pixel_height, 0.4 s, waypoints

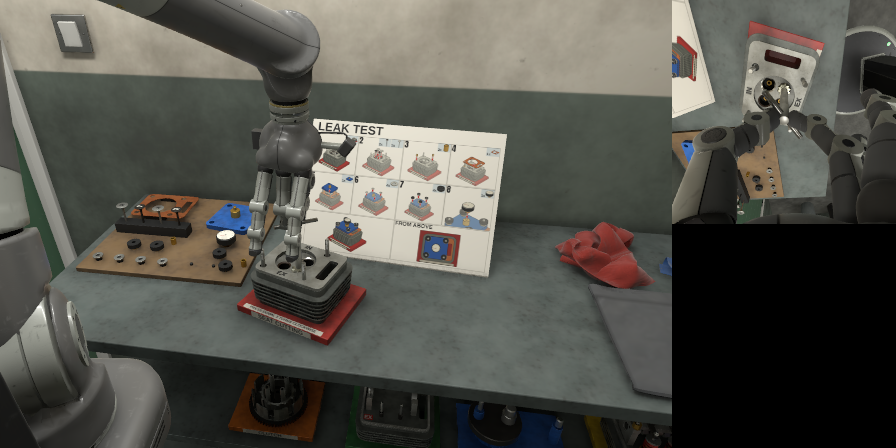R -71 416 712, 0 100 0, -29 0 -96, 5, tips 0 -15 174, 30 95 177, 0 13 176, -30 99 175. Base. Camera 622, 0 52 86, 100 0 0

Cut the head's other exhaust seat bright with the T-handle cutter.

R294214211500421500495t500534480i500500500m500451466r500500500 B500500500
